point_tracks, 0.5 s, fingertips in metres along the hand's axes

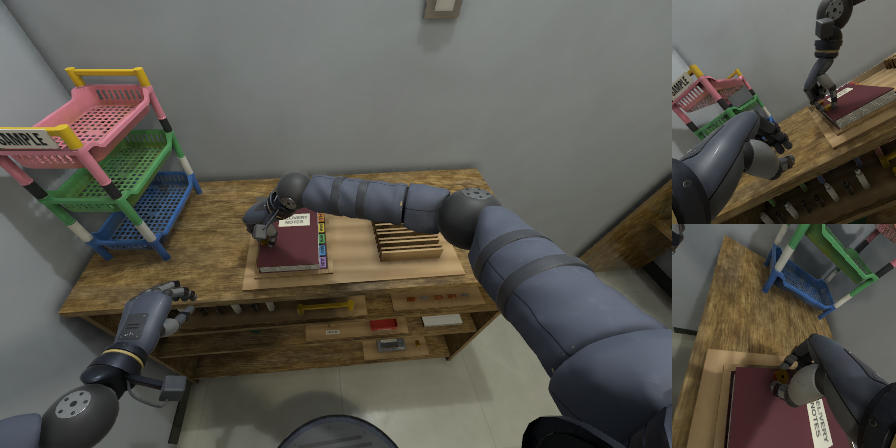R -181 41 696, -1 66 75, -91 -32 27, 10, tips 18 30 124, 15 65 126, 7 45 69, -10 42 62, -22 41 56. L -292 158 541, 7 12 99, 7 99 -13, 8, tips 15 -35 124, 21 -58 126, 4 -58 125, -12 -59 122, -28 -61 109. Base. Head -8 48. Camera 612, 0 -66 -75
0: (253.8, 205.9, 0.606)
1: (269.1, 241.2, 0.692)
2: (259.1, 237.3, 0.701)
3 thumb: (0.018, 0.030, 0.124)
4 index: (0.015, 0.065, 0.126)
5 middle: (0.007, 0.045, 0.069)
6 ring: (-0.010, 0.042, 0.062)
7 little: (-0.022, 0.041, 0.056)
10: (140.4, 315.9, 0.422)
11: (187.3, 310.2, 0.539)
12: (187.3, 295.6, 0.543)
13 thumb: (0.015, -0.035, 0.124)
14 index: (0.021, -0.058, 0.126)
15 middle: (0.004, -0.058, 0.125)
16 ring: (-0.012, -0.059, 0.122)
17 little: (-0.028, -0.061, 0.109)
base: (0.000, 0.000, 0.000)
head: (-0.133, 0.845)

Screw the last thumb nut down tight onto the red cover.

0: (254.0, 205.9, 0.606)
1: (268.6, 241.0, 0.693)
2: (260.0, 237.6, 0.700)
3 thumb: (-0.001, 0.034, 0.124)
4 index: (0.030, 0.062, 0.125)
5 middle: (0.007, 0.045, 0.068)
6 ring: (-0.010, 0.042, 0.061)
7 little: (-0.021, 0.041, 0.055)
10: (140.5, 315.9, 0.422)
11: (187.4, 310.2, 0.539)
12: (187.4, 295.6, 0.543)
14 index: (0.021, -0.057, 0.125)
16 ring: (-0.012, -0.060, 0.122)
head: (-0.132, 0.842)
